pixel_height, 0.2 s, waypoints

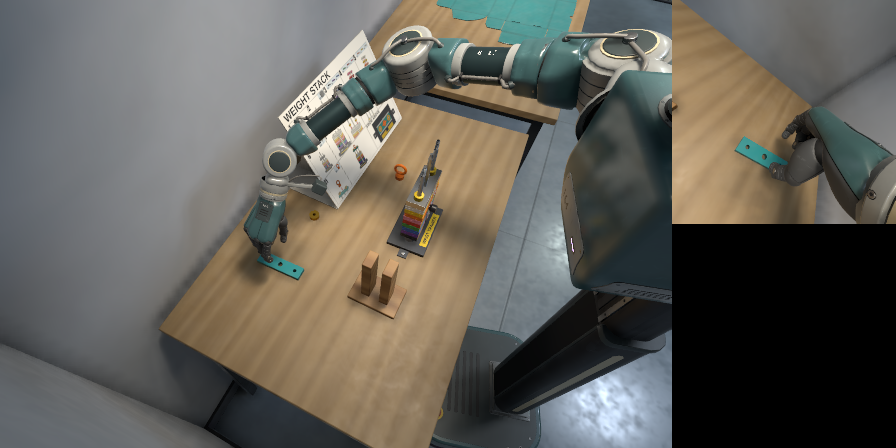R -170 777 470, 1 100 0, -45 1 -89, 27, tips 15 18 124, 15 77 125, 6 44 74, -10 40 66, -22 39 59. Base. Camera 868, -3 82 57, 100 4 0

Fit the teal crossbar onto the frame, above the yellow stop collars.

R276251072500500501501t500500500i500500500m500500500r500500499l500500500 B500500500
